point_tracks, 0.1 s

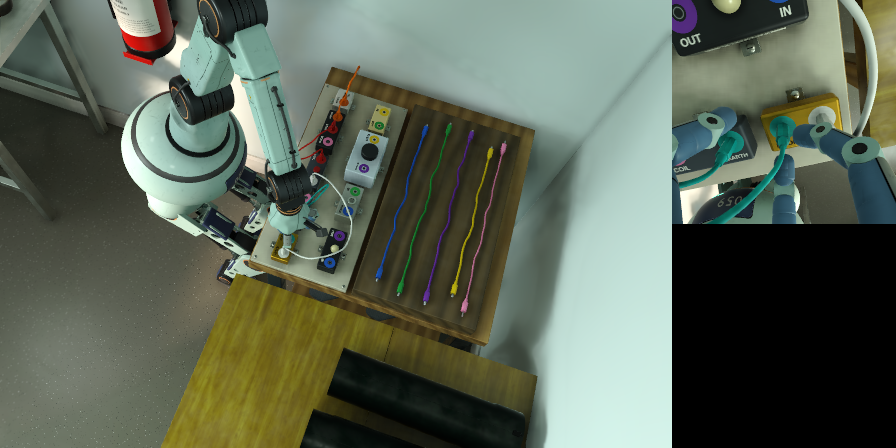R -114 22 1471, -7 43 90, -89 38 -25, 41, tips 0 -51 146, 16 8 147, -15 9 147. Base. Camera 2196, 8 -42 -90
0: (288.1, 209.9, 1.363)
1: (299.5, 227.2, 1.479)
2: (276.5, 237.0, 1.463)
3: (0.000, -0.051, 0.146)
4: (0.016, 0.008, 0.147)
5: (-0.015, 0.009, 0.147)
base: (0.000, 0.000, 0.000)

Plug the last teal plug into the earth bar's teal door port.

0: (287.5, 210.3, 1.355)
1: (299.0, 227.6, 1.471)
2: (276.0, 237.5, 1.456)
3: (0.000, -0.052, 0.146)
4: (0.015, 0.008, 0.147)
